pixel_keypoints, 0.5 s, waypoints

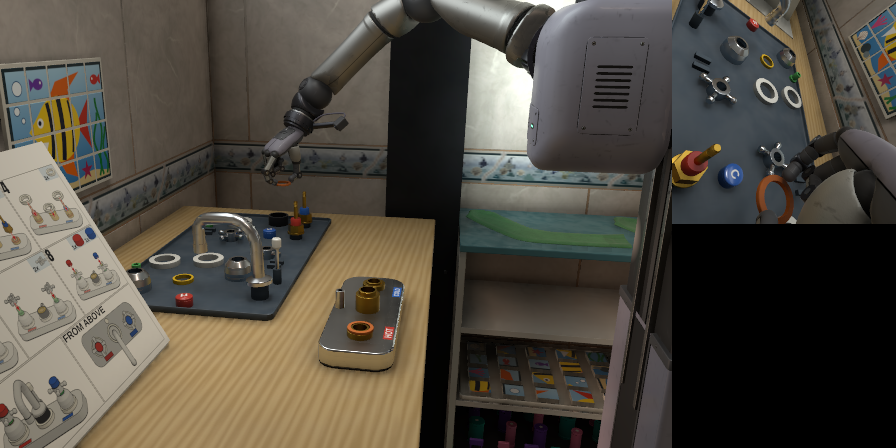R -108 -80 1265, -1 96 29, -75 19 -64, 18, tips 14 18 91, 14 59 92, 5 38 53, -8 36 47. Base. Camera 396, 1 -96 -29

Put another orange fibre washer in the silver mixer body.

R487361334489462339485467339t500507498i501492497m500500500r500500500 B500500500
